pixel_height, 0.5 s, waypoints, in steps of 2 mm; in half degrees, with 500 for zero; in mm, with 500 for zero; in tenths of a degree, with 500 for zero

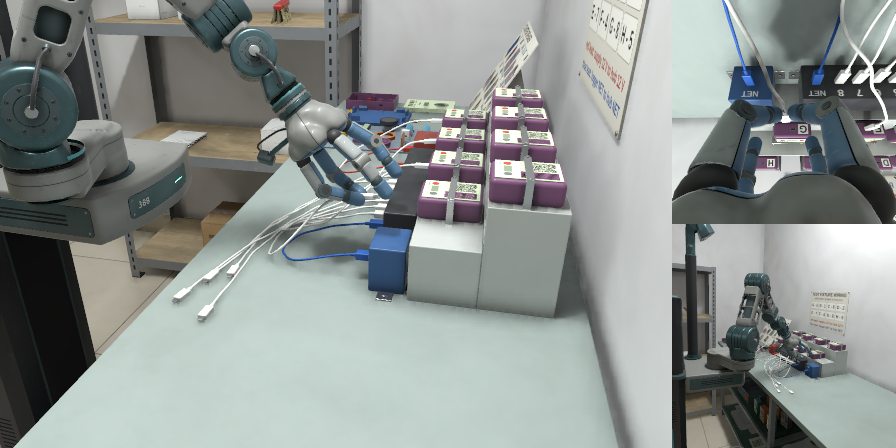R 40 352 850, 63 76 -16, 70 -46 55, 57, tips 0 -15 157, 20 0 156, 0 61 166, -63 0 166. Base. Camera 1276, 0 44 90, 100 1 0

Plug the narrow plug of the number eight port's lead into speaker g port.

R373186462499500497485t500516492i470500480m500500500r500500500 B500500500
